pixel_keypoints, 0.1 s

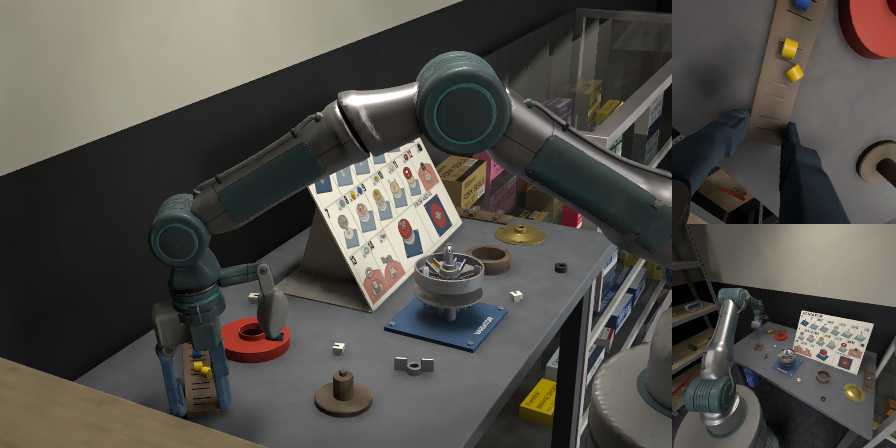R -159 235 1290, 13 91 38, 97 -19 12, 43. Base. Camera 719, -1 -93 -38

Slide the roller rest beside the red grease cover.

R374647492369771492412754494 B500500500
